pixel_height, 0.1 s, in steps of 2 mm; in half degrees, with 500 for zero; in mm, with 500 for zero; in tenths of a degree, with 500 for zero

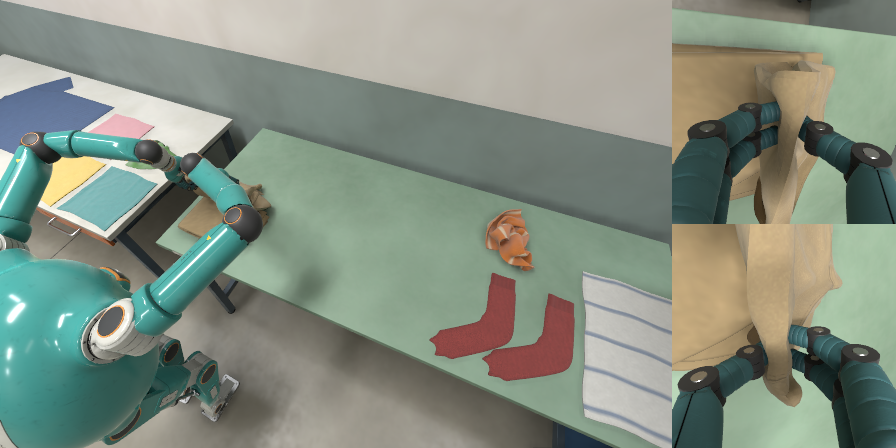R -380 821 742, 16 92 37, 38 -40 84, 3, tips 0 -13 144, 12 8 146, -12 6 146. L -537 825 807, 15 92 37, 36 -40 84, 3, tips 0 14 144, 12 -6 144, -12 -7 145. Base. Camera 1786, -1 81 59, 100 1 0

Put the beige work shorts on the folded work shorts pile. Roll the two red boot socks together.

R231197476498499501497t500527484i500479489m500477488 L194185474497500501497t500474486i500519490m500519490 B500500500
